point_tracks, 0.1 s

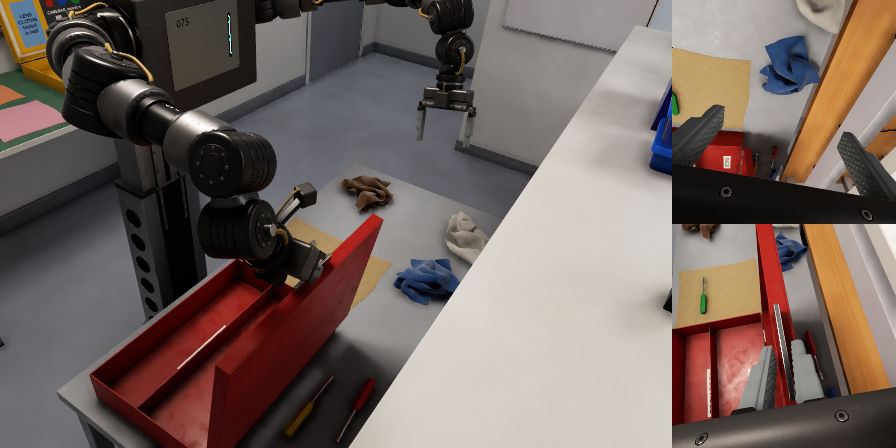R -43 67 797, 35 29 89, 85 31 -44, 16. L 262 -209 1267, -7 94 32, 84 23 -49, 110. Base. Camera 941, 7 -80 -60
0: (271.7, 247.1, 0.691)
1: (298.0, 262.6, 0.805)
2: (317.2, 270.6, 0.789)
10: (448.3, 87.8, 1.228)
11: (467.2, 141.9, 1.235)
12: (417.3, 134.3, 1.299)
base: (0.000, 0.000, 0.000)

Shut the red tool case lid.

0: (274.0, 249.3, 0.703)
1: (299.5, 264.4, 0.817)
2: (318.6, 272.3, 0.801)
10: (448.3, 87.7, 1.228)
11: (467.3, 141.9, 1.235)
12: (417.4, 134.3, 1.299)
